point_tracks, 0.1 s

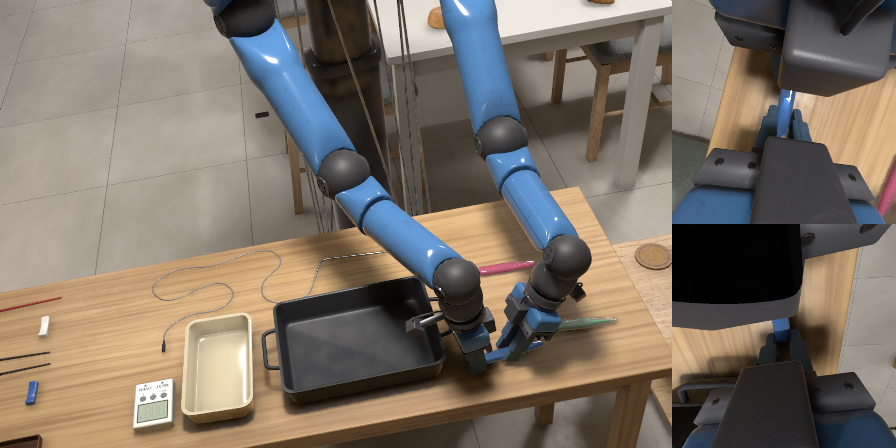R 250 245 1423, 25 68 69, 25 64 -73, 20. L 313 226 1427, -31 76 57, -25 -64 73, 20. Base. Camera 1190, -13 -72 -68
0: (464.5, 318.8, 1.340)
1: (469.4, 350.2, 1.437)
2: (477.9, 367.1, 1.408)
10: (538.0, 300.7, 1.359)
11: (503.4, 339.3, 1.441)
12: (512.6, 356.1, 1.412)
base: (0.000, 0.000, 0.000)

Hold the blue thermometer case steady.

0: (465.0, 319.1, 1.341)
1: (467.7, 346.0, 1.446)
2: (480.8, 372.2, 1.401)
10: (537.6, 301.2, 1.358)
11: (500.6, 335.3, 1.449)
12: (514.8, 361.4, 1.404)
